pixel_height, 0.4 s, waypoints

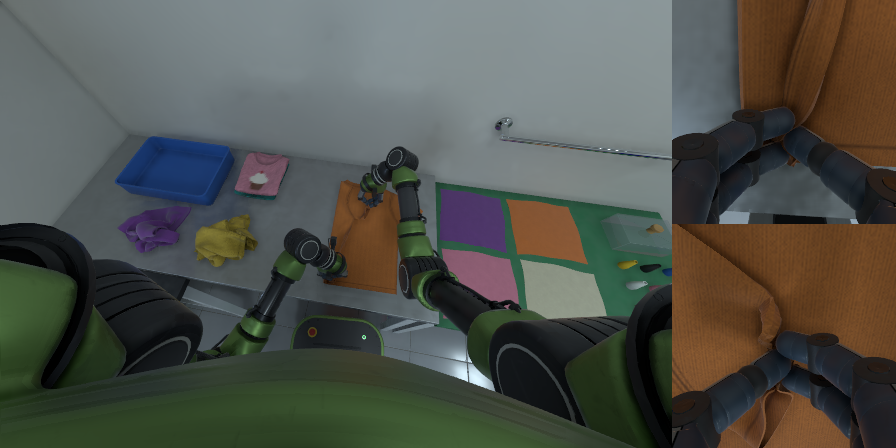R 128 753 492, 0 100 -1, 100 0 -1, 0, tips 0 -5 145, 12 4 147, -12 5 147. L -14 757 210, 0 100 0, 98 0 -18, 0, tips 0 8 144, 12 -3 146, -12 -3 146. Base. Head 5 62. Camera 784, 0 88 47, 100 0 0

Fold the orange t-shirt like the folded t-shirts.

R368202029500500500500t500526483i500480489m500479488 L331274026500500500500t500475486i500520489m500519490 B500500500
